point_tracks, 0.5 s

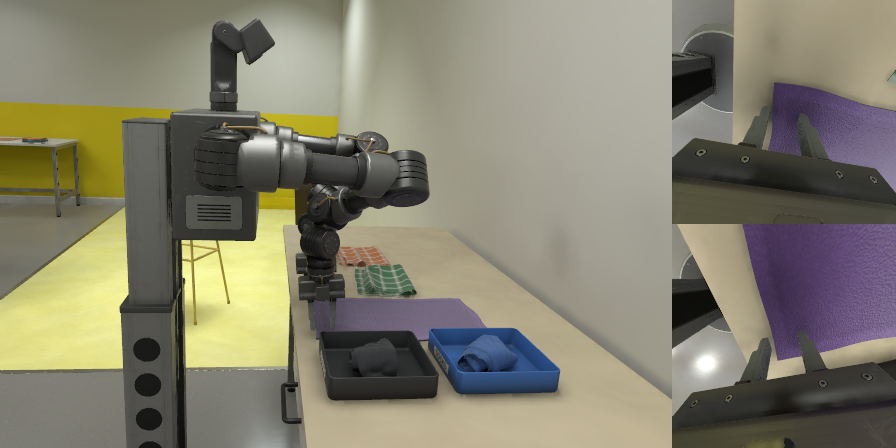R -33 248 1352, 2 97 23, 99 -5 9, 38. L -54 202 1546, 2 97 22, 99 -4 10, 38. Base. Camera 1385, 5 -97 -22
0: (320.1, 276.8, 1.325)
1: (309.8, 323.6, 1.350)
2: (333.2, 322.1, 1.355)
10: (314.7, 253.6, 1.519)
11: (326.2, 293.8, 1.549)
12: (305.7, 295.0, 1.543)
base: (0.000, 0.000, 0.000)

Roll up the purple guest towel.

0: (319.9, 281.5, 1.328)
1: (309.6, 328.1, 1.352)
2: (333.0, 326.6, 1.358)
10: (314.4, 257.6, 1.522)
11: (325.8, 297.6, 1.551)
12: (305.4, 298.8, 1.546)
